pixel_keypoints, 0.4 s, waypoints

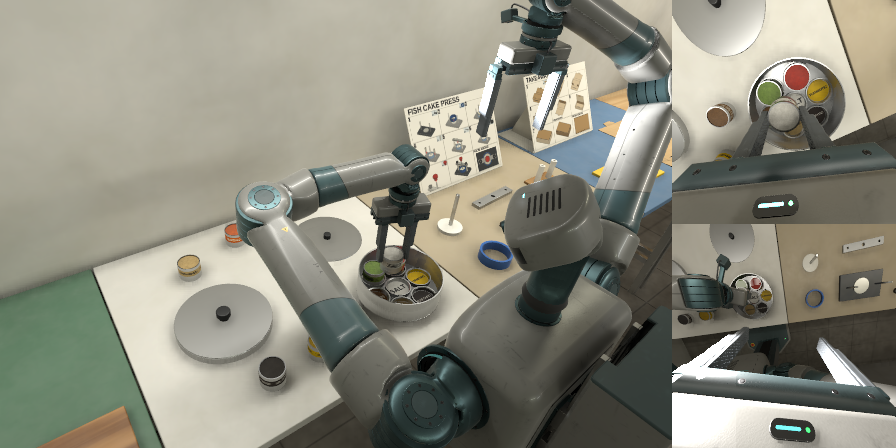R 362 -202 957, -5 79 61, 95 -15 28, 128. L 141 76 1155, -6 79 61, 97 -10 22, 55. Camera 882, 5 -79 -61

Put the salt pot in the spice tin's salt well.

R691267500642358500702348500 L571515523575566521552571522
